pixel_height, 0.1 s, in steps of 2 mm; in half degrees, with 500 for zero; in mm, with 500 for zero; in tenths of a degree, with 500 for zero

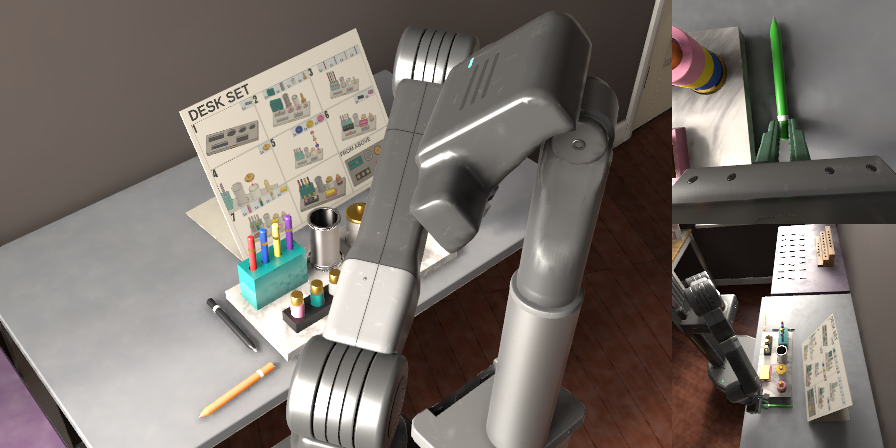R 200 1109 1224, -21 94 26, 78 0 62, 11. Base. Camera 1926, -1 67 74, 100 2 0

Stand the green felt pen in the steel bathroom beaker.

R449215420497504503489 B500500500
